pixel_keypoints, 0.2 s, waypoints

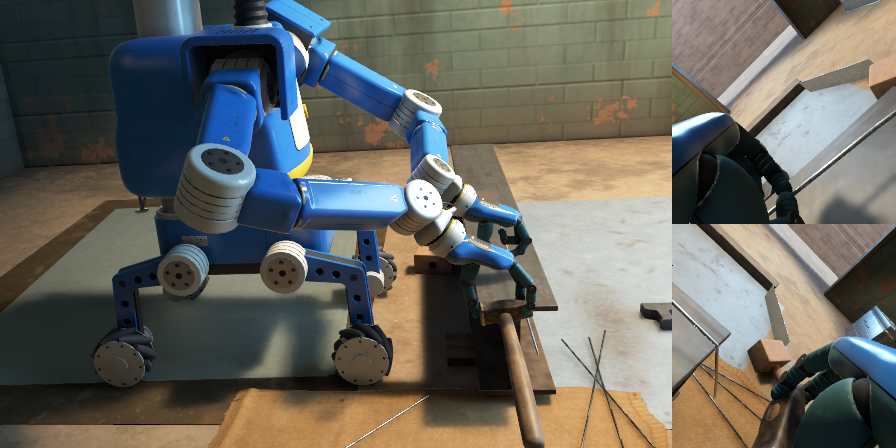R 265 135 1187, 21 93 30, 96 -15 -22, 56, tips 13 12 124, 25 77 125, -1 89 126. L 338 67 1400, 32 90 29, -94 27 20, 0, tips 18 -38 105, 19 -51 108, 6 -44 64. Base. Camera 784, -8 -94 -33

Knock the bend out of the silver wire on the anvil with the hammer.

R649519500640623498678616501t505537491i495481496m505484497 L647451498666535495676529495t500495498i501505497m500500500 B500500500
